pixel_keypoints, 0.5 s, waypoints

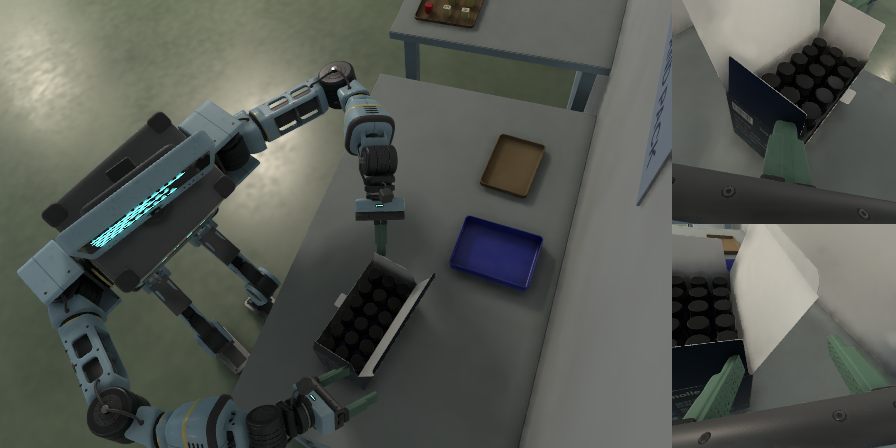R 44 327 1137, 83 -26 50, 56 35 -75, 85. L 106 62 1295, 4 99 11, -99 2 15, 0. Base. Camera 2136, -14 -48 -86

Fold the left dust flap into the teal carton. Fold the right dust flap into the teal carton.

R481755520516700516545738521 L535483497531560498543560497 B500500500
